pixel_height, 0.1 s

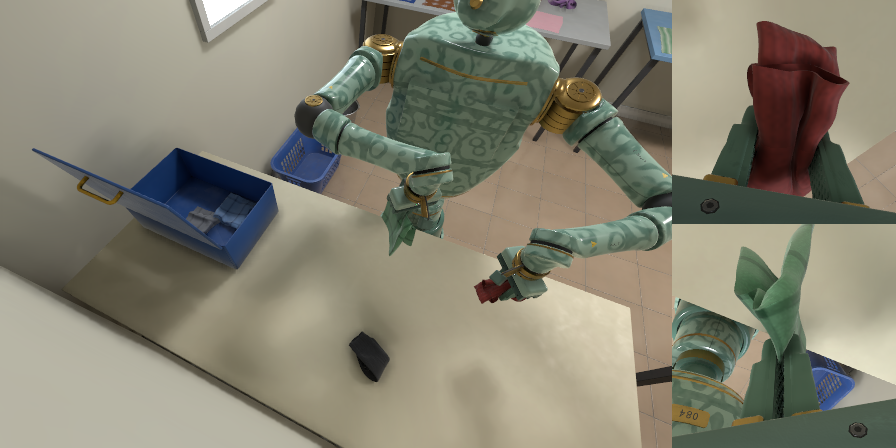R 182 649 472, -6 98 19, -96 0 -29, 3. L 425 727 299, 0 100 0, -14 -1 99, 33. Base. Camera 960, 1 83 56, 100 -1 0

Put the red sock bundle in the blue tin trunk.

R402213312500500500497 L500288233500500500499 B501493496
